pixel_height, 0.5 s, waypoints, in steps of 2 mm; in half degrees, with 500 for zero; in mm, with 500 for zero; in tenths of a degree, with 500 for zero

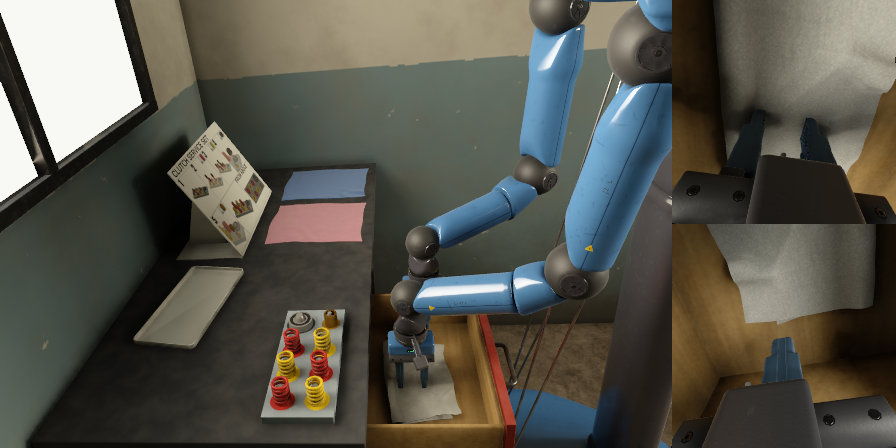R 136 827 995, 0 100 0, -100 0 8, 0. L 87 868 853, 0 100 0, 100 0 -8, 40. Base. Camera 1545, -5 48 88, 100 9 0

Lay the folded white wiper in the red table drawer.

R417316369500500500501 L411380337500500500500 B500500500
